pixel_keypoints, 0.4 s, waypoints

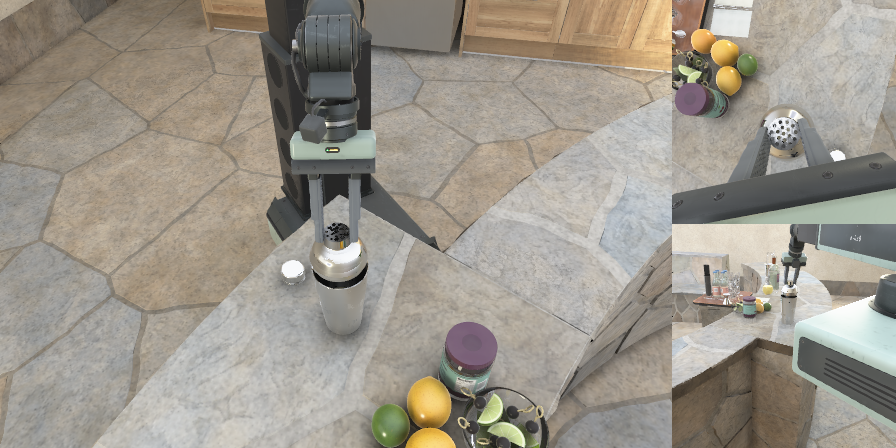R 1 11 739, 3 90 42, -100 1 7, 38. Camera 762, -5 -70 -72

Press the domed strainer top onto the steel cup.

R498391500518510500485510499
